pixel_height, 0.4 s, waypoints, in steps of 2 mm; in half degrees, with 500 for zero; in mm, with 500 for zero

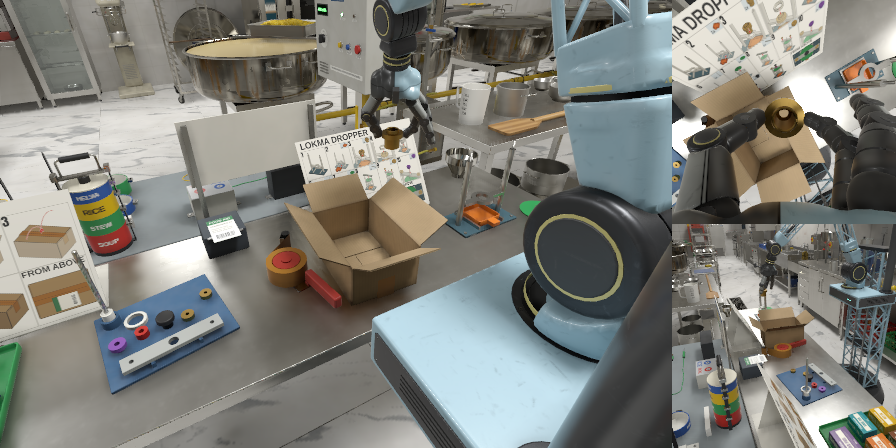R 136 333 920, 4 95 30, 99 -1 -10, 49, tips 0 -37 176, 30 94 176, 0 36 178, -30 96 176. Camera 1470, -1 56 83, 100 3 0

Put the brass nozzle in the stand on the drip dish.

R447123569500500500485t500513497i500500500m500478494r500500500
